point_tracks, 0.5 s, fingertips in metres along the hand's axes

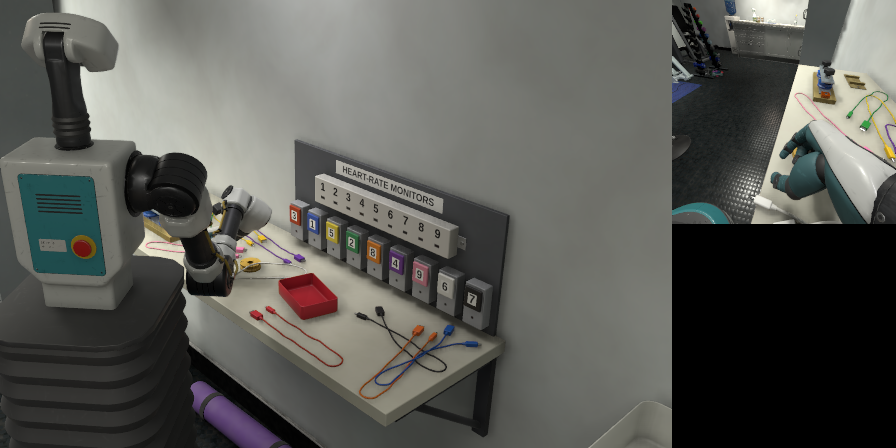R -370 108 1995, -43 90 6, -59 -33 74, 12, tips 15 28 125, 15 66 126, 6 43 74, -10 40 66, -22 39 59. Base. Camera 1829, 1 -91 -41
0: (219.1, 223.0, 1.988)
1: (203.2, 264.4, 1.983)
2: (198.0, 260.1, 2.007)
3 thumb: (0.015, 0.028, 0.125)
4 index: (0.015, 0.066, 0.126)
5 middle: (0.006, 0.043, 0.074)
6 ring: (-0.010, 0.040, 0.066)
7 little: (-0.022, 0.039, 0.059)
base: (0.000, 0.000, 0.000)

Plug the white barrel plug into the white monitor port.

0: (224.3, 241.5, 1.963)
1: (207.9, 283.3, 1.959)
2: (202.8, 278.7, 1.983)
5 middle: (0.006, 0.043, 0.075)
7 little: (-0.021, 0.039, 0.059)
